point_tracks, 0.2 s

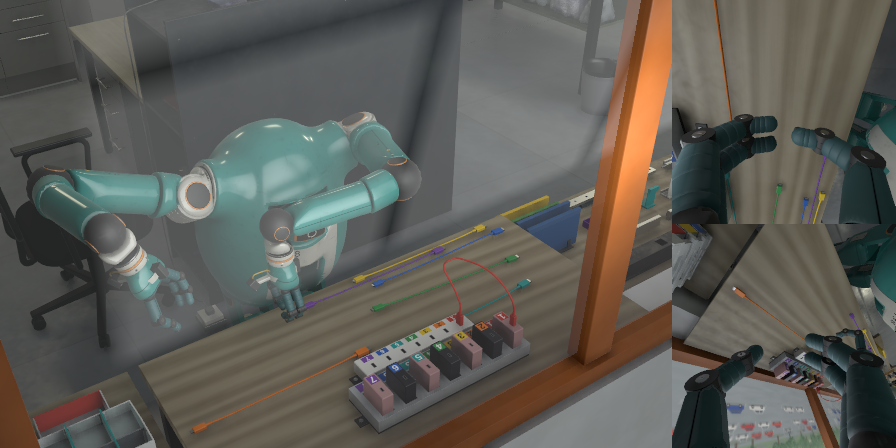R -306 172 1521, 43 66 61, 13 -72 68, 46, tips 0 -32 146, 12 31 146, -12 31 146. L -111 198 1740, 5 83 55, -53 -45 72, 14, tips 0 16 129, 12 -14 131, -12 -15 131. Base. Camera 1233, -4 -83 -55
0: (142.1, 272.5, 1.447)
1: (173.5, 324.4, 1.498)
2: (182.5, 297.7, 1.543)
3: (0.000, -0.032, 0.146)
4: (0.012, 0.031, 0.146)
5: (-0.012, 0.031, 0.146)
10: (280.6, 268.7, 1.673)
11: (281.7, 307.7, 1.752)
12: (289.0, 315.6, 1.727)
13: (0.000, 0.016, 0.129)
14: (0.012, -0.014, 0.131)
15: (-0.012, -0.015, 0.131)
base: (0.000, 0.000, 0.000)

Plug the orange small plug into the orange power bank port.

0: (142.7, 272.1, 1.448)
1: (174.0, 324.1, 1.499)
2: (183.0, 297.3, 1.544)
3: (0.000, -0.032, 0.145)
10: (281.2, 268.5, 1.673)
11: (282.1, 307.4, 1.752)
12: (289.4, 315.4, 1.728)
13: (0.000, 0.016, 0.130)
14: (0.012, -0.015, 0.131)
base: (0.000, -0.020, 0.000)
